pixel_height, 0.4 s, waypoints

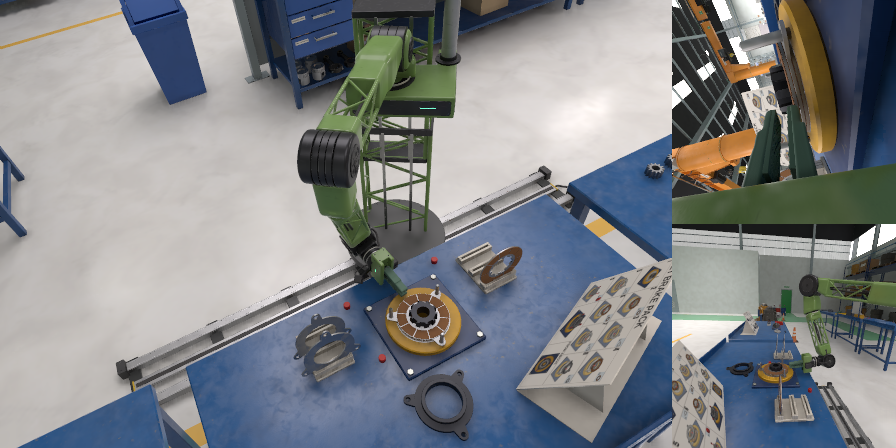R 79 1150 756, 53 9 -84, -5 100 7, 10. Base. Camera 1212, -8 74 67, 99 10 0

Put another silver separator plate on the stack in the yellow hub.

R377277155545480497513 B500500500
